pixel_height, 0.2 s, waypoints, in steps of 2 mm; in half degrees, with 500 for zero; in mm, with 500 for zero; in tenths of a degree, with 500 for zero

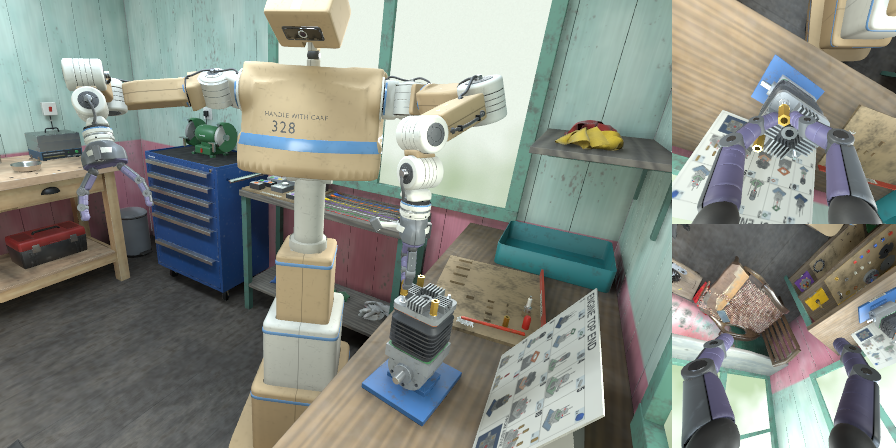R -475 307 826, 30 89 -34, 94 -22 25, 120, tips 0 -68 146, 0 68 147. L 172 401 724, 1 100 -1, 6 1 100, 8, tips 0 13 145, 0 -12 146. Base. Camera 1519, 2 36 93, 100 -6 0

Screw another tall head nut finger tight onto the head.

R116206606t500500500i500500500 L405281557500500500492t500487494i500519491 B500500500
